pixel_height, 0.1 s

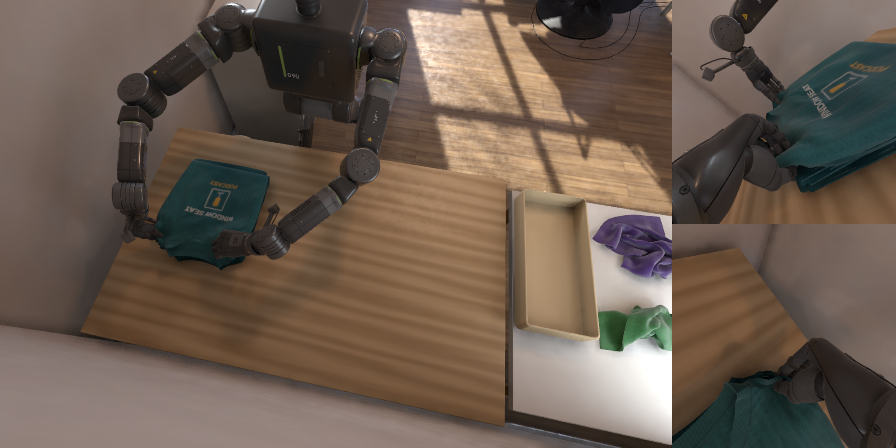R -567 985 397, 31 95 3, -94 32 -11, 0, tips 16 40 125, 21 53 126, 1 51 126, -13 47 121, -28 49 109. L -328 983 358, -31 95 5, 93 31 -17, 25, tips 15 -27 124, 21 -67 125, 4 -67 125, -12 -67 122, -27 -69 109. Base. Camera 1070, -1 92 40, 100 1 0

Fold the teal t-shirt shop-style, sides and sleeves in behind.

R156234085t504539479i497474488m503489494r500500500l500501500 L234246088500500502492t500491498i500501500m500501500r500504500l500504500 B500500500
